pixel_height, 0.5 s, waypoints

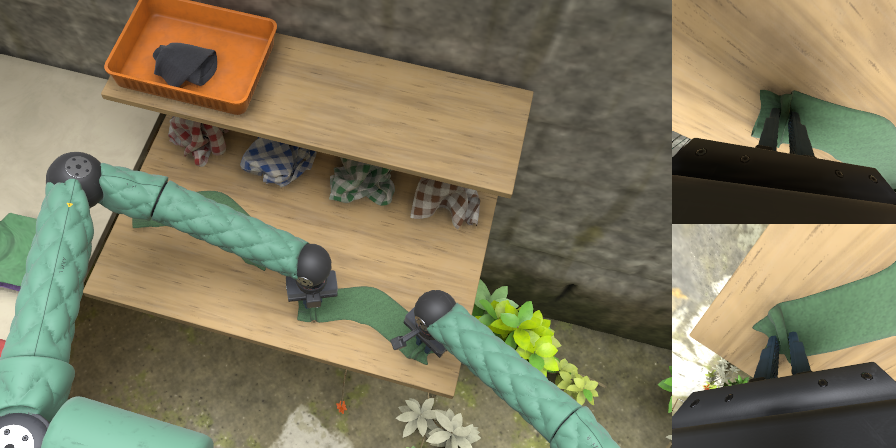R 212 1691 576, 0 100 1, -68 0 73, 16. L -46 1691 678, 0 100 0, 99 1 12, 15. Base. Camera 1705, 0 89 46, 100 -1 0

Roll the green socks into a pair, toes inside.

R421341012500500500485 L316301011500500500491 B500500500
